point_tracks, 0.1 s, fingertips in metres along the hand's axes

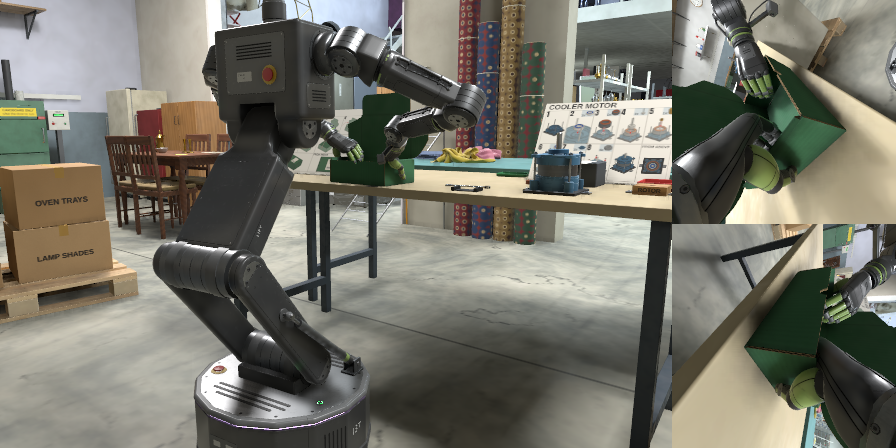R 213 -157 1742, 54 64 55, -66 -8 75, 3, tips 12 37 123, 17 54 123, 4 55 123, -12 56 120, -27 56 109. L 52 -200 1896, 32 86 40, -70 -7 72, 29, tips 15 -25 123, 20 -68 125, 4 -70 125, -13 -66 121, -28 -69 109. Base. Camera 968, -1 -98 -18
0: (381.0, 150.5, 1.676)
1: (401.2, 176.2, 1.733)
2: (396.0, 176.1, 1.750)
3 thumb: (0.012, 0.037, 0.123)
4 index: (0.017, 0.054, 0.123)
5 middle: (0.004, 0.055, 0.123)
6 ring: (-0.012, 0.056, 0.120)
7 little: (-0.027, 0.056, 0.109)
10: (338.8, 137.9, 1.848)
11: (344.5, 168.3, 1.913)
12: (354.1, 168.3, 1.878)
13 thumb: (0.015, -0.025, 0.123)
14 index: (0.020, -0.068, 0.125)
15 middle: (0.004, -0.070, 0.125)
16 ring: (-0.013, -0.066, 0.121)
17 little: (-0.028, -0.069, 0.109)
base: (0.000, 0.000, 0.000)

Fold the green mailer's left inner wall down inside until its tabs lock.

0: (382.0, 155.7, 1.677)
1: (402.3, 180.4, 1.736)
2: (397.8, 180.3, 1.751)
3 thumb: (0.020, 0.075, 0.102)
4 index: (0.020, 0.037, 0.115)
5 middle: (0.005, 0.049, 0.120)
6 ring: (-0.012, 0.052, 0.119)
10: (339.0, 138.7, 1.849)
11: (346.1, 169.2, 1.908)
12: (352.6, 169.2, 1.884)
13 thumb: (0.016, -0.029, 0.123)
14 index: (0.021, -0.065, 0.125)
15 middle: (0.004, -0.069, 0.125)
16 ring: (-0.013, -0.065, 0.121)
17 little: (-0.028, -0.067, 0.109)
